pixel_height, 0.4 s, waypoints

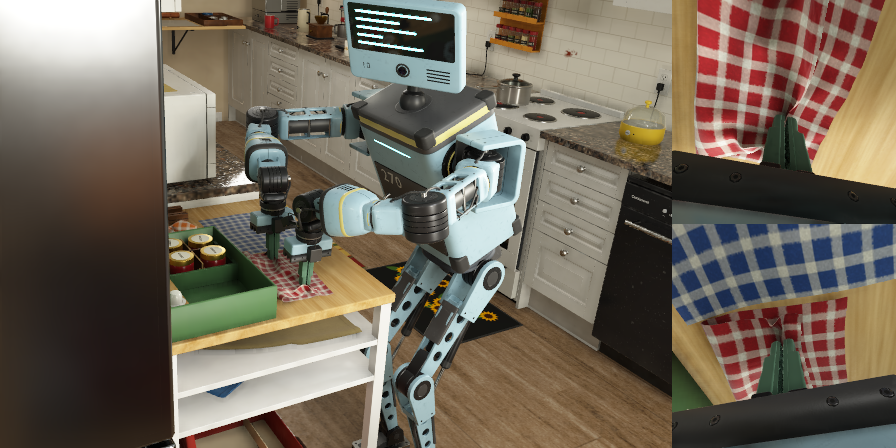R -119 831 1746, 3 100 -6, 86 1 50, 2. L -27 832 1605, -4 100 6, 87 0 49, 2. Base. Camera 848, 2 39 92, 100 -6 0

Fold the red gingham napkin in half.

R274252020500500500499 L307278018500500500499 B500500500
